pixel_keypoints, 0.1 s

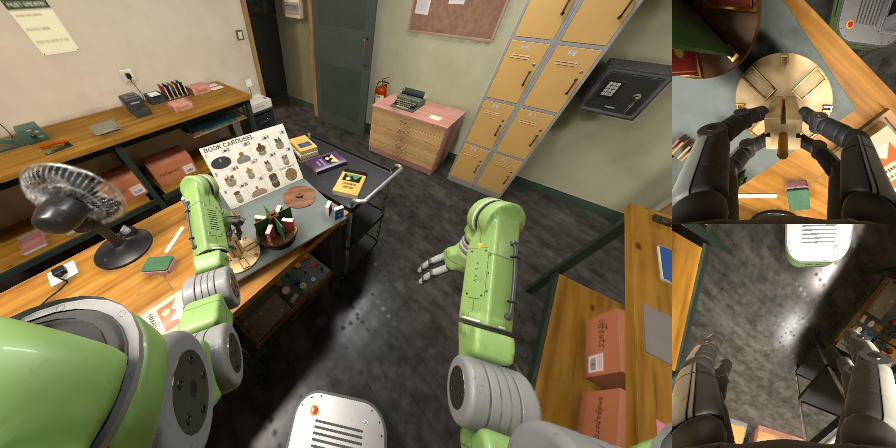R 319 159 638, 0 67 74, -98 -13 12, 126, tips 18 -74 147, 18 74 147, -18 74 147, -18 -74 147. L -385 68 822, 0 67 75, -9 74 -66, 31, tips 19 23 146, 18 -25 146, -18 -24 146, -18 23 146. Base. Head 10 48. Camera 792, 0 -67 -75

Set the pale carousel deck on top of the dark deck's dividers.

R628546500637588500584575500 L378484468389525478394513466t500469485i500543477m500542477r500459478 B500500500
